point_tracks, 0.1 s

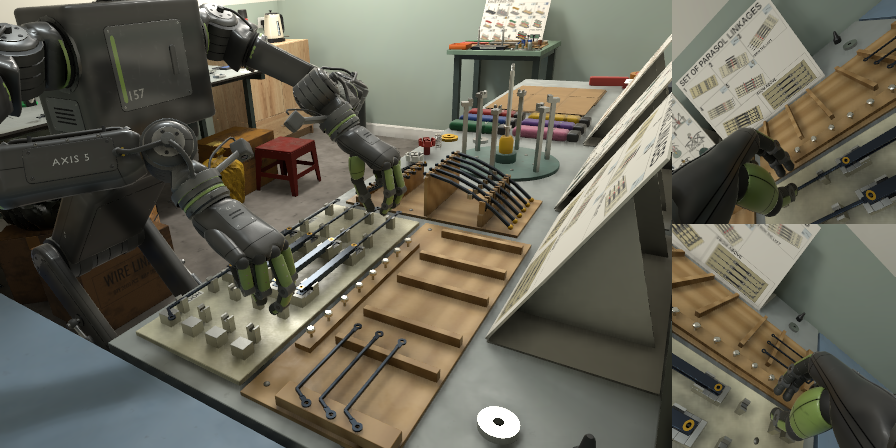R -86 96 656, 13 91 39, 82 12 -56, 14, tips 15 32 124, 23 61 125, 6 62 125, -10 40 66, -21 39 60. L 73 -32 885, 13 91 39, -85 -10 52, 14, tips 15 -32 124, 24 -62 126, 6 -61 125, -10 -40 66, -21 -39 59. Base. Camera 420, -6 -90 -43
0: (250.9, 211.4, 0.609)
1: (258.7, 294.5, 0.665)
2: (278.7, 300.0, 0.646)
3: (0.015, 0.032, 0.124)
4: (0.023, 0.061, 0.125)
5: (0.006, 0.062, 0.125)
6: (-0.010, 0.040, 0.066)
7: (-0.021, 0.039, 0.060)
10: (369.6, 137.1, 0.839)
11: (368.1, 203.7, 0.894)
12: (385.6, 205.3, 0.877)
13: (0.015, -0.032, 0.124)
14: (0.024, -0.062, 0.126)
15: (0.006, -0.061, 0.125)
16: (-0.010, -0.040, 0.066)
17: (-0.021, -0.039, 0.059)
base: (0.000, 0.000, 0.000)

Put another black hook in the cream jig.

0: (283.7, 222.3, 0.576)
1: (289.4, 309.1, 0.632)
2: (311.7, 315.2, 0.612)
10: (369.7, 137.0, 0.839)
11: (368.2, 203.7, 0.894)
12: (385.7, 205.3, 0.877)
15: (0.006, -0.062, 0.125)
